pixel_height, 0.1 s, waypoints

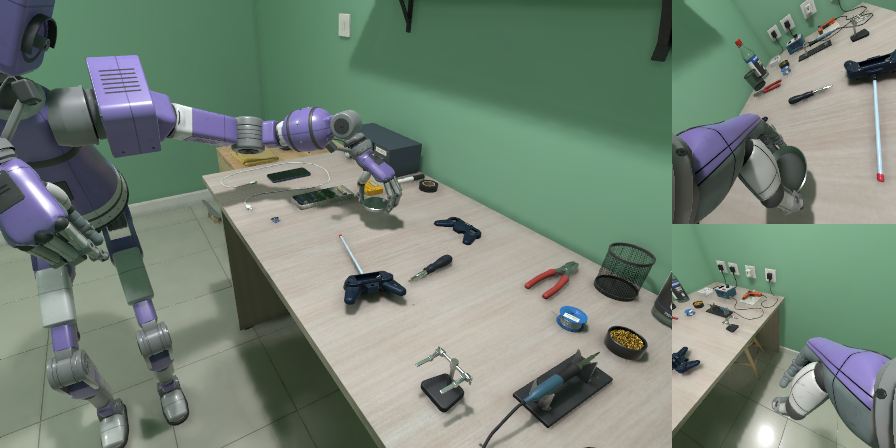R -317 289 434, 26 87 43, 56 23 -80, 8, tips 15 31 124, 15 63 125, 6 44 75, -10 40 66. L 112 478 936, 0 100 0, -86 0 51, 67, tips 15 -5 124, 21 -87 125, 4 -87 125, -12 -82 122. Camera 550, 0 50 86, 100 -1 0

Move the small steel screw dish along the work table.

R095245261500500500499t500500501i500500500m500500499r500500501 L364203084500519500485t500496500i500502500m500502500r500499500
